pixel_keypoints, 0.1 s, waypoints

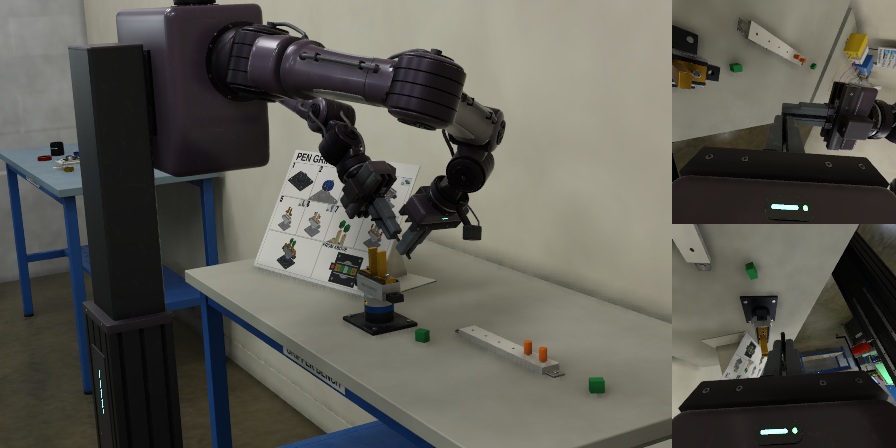R 124 40 1772, -46 63 62, -76 7 -64, 5. L 100 11 1796, 44 77 -46, 46 -63 -62, 5. Base. Camera 621, -5 -97 -22

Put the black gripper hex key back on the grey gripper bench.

R604466500573531499566533501 L525433500561496497548519503 B500500500
